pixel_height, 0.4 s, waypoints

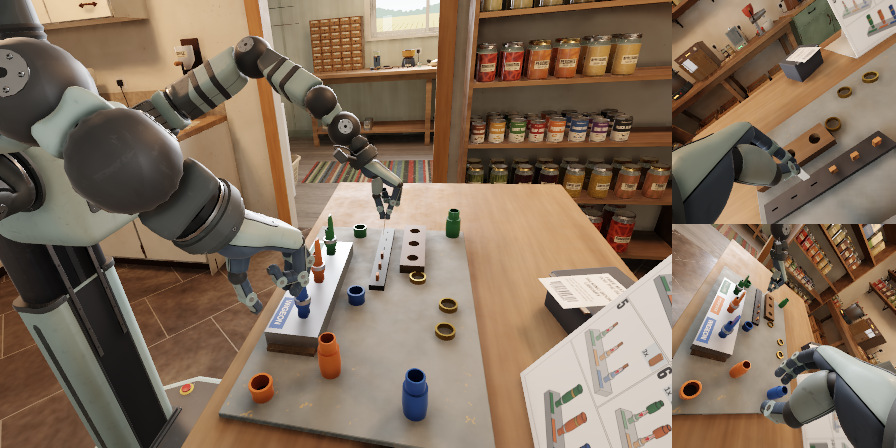R -86 241 322, -1 100 2, 74 0 67, 31, tips 12 18 104, 20 61 105, 5 62 105, -9 34 55. L 80 351 726, -10 96 -25, -99 -7 13, 0, tips 13 -35 105, 14 -44 106, 6 -37 56, -8 -34 50. Base. Camera 460, -3 45 89, 100 8 0

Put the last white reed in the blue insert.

R272293218500500500501t500500500i500499500m500500500r500500500 L375174205491500490500t501492498i501507498m500500500r500500500 B501500500
